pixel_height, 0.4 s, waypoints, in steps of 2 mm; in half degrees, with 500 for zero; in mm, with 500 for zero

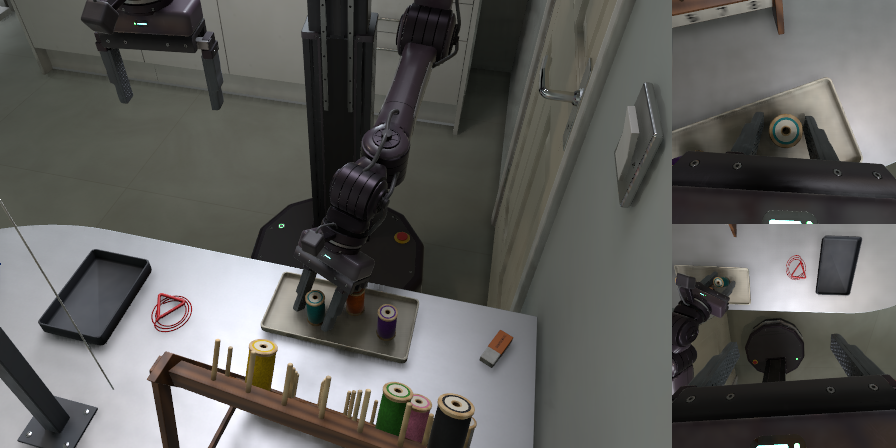R -215 398 617, 0 100 0, -99 0 15, 110. L -44 725 514, -33 87 -38, -76 0 65, 48. Camera 1530, -1 72 70, 100 1 0

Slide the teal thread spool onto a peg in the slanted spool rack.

R169094566 L314311403500500500460
